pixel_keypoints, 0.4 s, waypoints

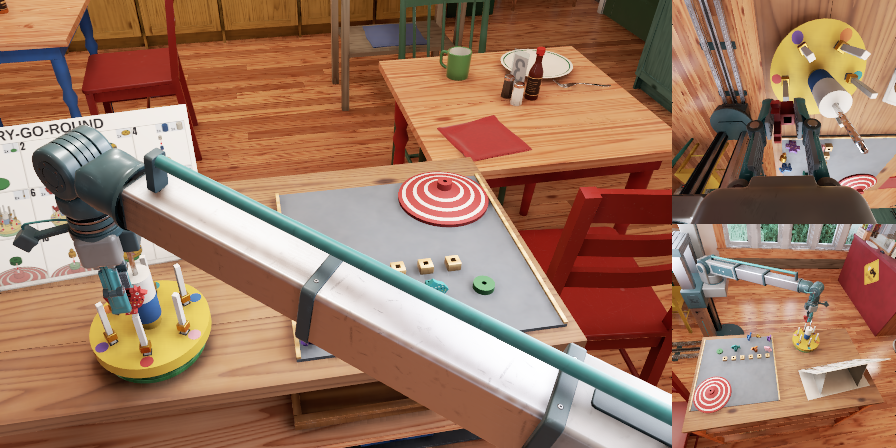R -309 102 844, 1 77 63, -18 -62 76, 24. Base. Camera 1649, -1 -78 -63

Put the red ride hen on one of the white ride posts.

R265514505285622509289597500 B500500500
